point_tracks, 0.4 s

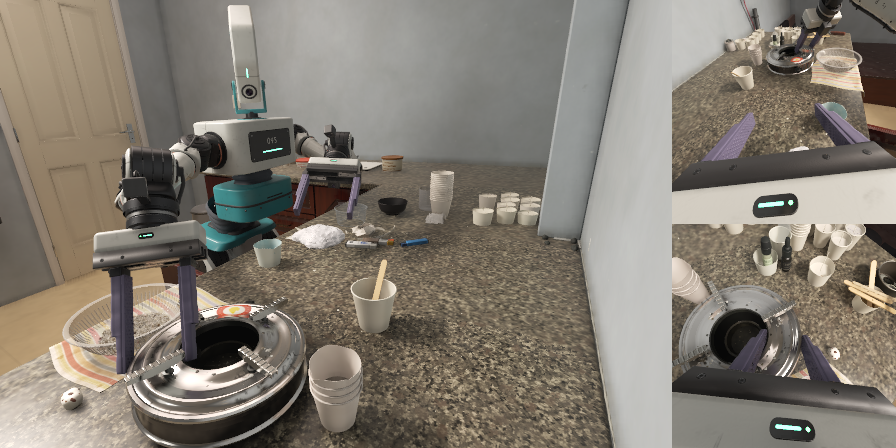R -222 166 426, 18 95 -26, -98 14 -16, 64. L -29 -31 783, -16 75 -64, -98 -8 16, 112. Camera 337, -4 -95 -32
0: (153.4, 261.7, 0.457)
1: (192.0, 349.1, 0.432)
2: (121.1, 362.6, 0.419)
10: (331.3, 175.1, 0.860)
11: (294.7, 207.6, 0.794)
12: (350.9, 211.7, 0.773)

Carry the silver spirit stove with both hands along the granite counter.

0: (158.2, 258.4, 0.457)
1: (189.9, 347.9, 0.431)
2: (126.7, 357.7, 0.419)
